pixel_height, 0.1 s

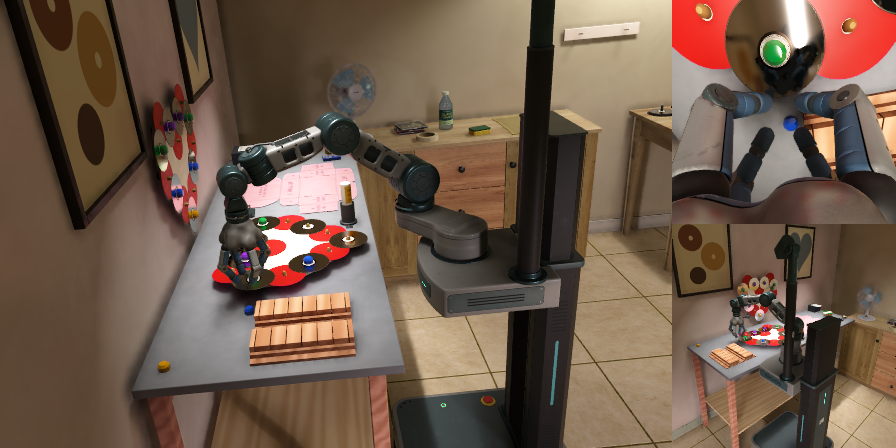R -299 716 1311, -1 100 1, 58 1 -82, 42, tips 0 -31 157, 30 0 157, 0 30 157, -30 0 157. Base. Camera 793, -4 41 91, 100 9 0

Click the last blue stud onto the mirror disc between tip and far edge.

R245287059499494500499t500500500i499500499m500500500r500500500 B500500500
